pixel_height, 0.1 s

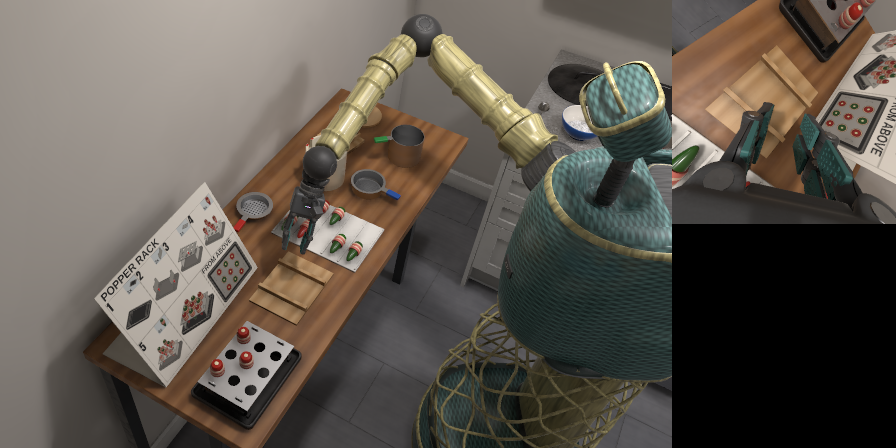R -24 1340 1147, -24 87 -42, -97 -24 6, 38. Base. Camera 1464, 5 74 67, 100 -6 0

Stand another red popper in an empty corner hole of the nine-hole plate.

R299229118486512496500 B500500500
